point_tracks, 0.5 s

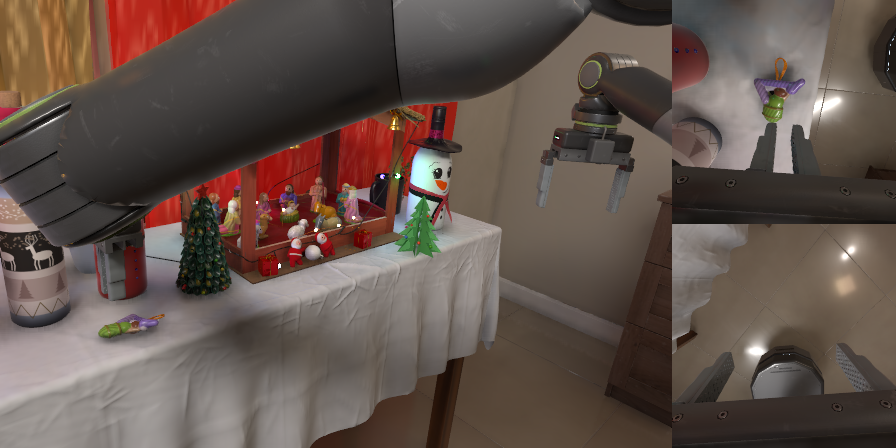R 413 -37 837, -7 94 33, 100 8 -3, 110. L -303 86 665, -7 94 33, 68 29 -67, 15. Camera 1170, 7 -94 -33
0: (593.0, 131.1, 0.797)
1: (537.9, 198.4, 0.839)
2: (614.6, 204.3, 0.835)
10: (104.5, 201.9, 0.625)
11: (117.1, 291.1, 0.653)
12: (107.4, 281.3, 0.677)

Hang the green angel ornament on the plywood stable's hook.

0: (593.0, 131.1, 0.797)
1: (537.8, 198.3, 0.839)
2: (614.4, 204.4, 0.835)
10: (101.7, 212.0, 0.637)
11: (118.9, 305.5, 0.650)
12: (101.0, 284.0, 0.703)
